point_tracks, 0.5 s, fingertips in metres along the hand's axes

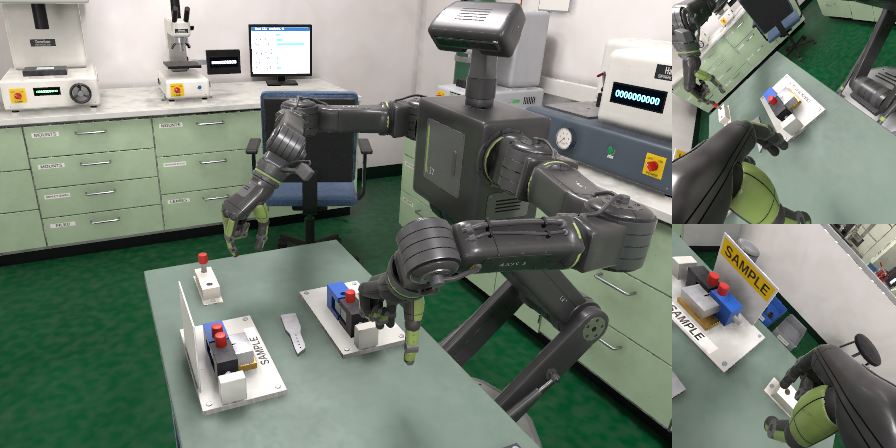R -180 48 1126, -2 92 39, -81 22 -54, 22, tips 15 21 125, 15 73 125, 7 43 74, -10 40 66, -21 39 59. L 90 169 830, -1 92 40, 29 38 -88, 77, tips 15 -1 124, 24 -92 126, 6 -93 125, -10 -40 66, -22 -39 59. Base. Camera 611, 2 -92 -40
0: (243.3, 190.8, 1.079)
1: (255.2, 244.2, 1.137)
2: (236.5, 249.1, 1.115)
3 thumb: (0.015, 0.021, 0.125)
4 index: (0.015, 0.073, 0.125)
5 middle: (0.007, 0.043, 0.074)
6 ring: (-0.010, 0.040, 0.066)
7 little: (-0.021, 0.039, 0.059)
10: (400.2, 264.6, 0.783)
11: (408.8, 355.0, 0.788)
12: (383.6, 318.7, 0.873)
13 thumb: (0.015, -0.001, 0.124)
14 index: (0.024, -0.092, 0.126)
15 middle: (0.006, -0.093, 0.125)
16 ring: (-0.010, -0.040, 0.066)
17 little: (-0.022, -0.039, 0.059)
base: (0.000, 0.000, 0.000)

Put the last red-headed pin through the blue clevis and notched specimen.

0: (200.2, 185.6, 1.127)
1: (213.8, 237.3, 1.185)
2: (194.9, 241.7, 1.162)
3 thumb: (0.016, 0.020, 0.125)
4 index: (0.015, 0.072, 0.125)
10: (400.1, 264.7, 0.783)
11: (408.8, 355.1, 0.788)
12: (383.6, 318.7, 0.873)
13 thumb: (0.015, 0.000, 0.124)
15 middle: (0.006, -0.093, 0.126)
16 ring: (-0.010, -0.041, 0.066)
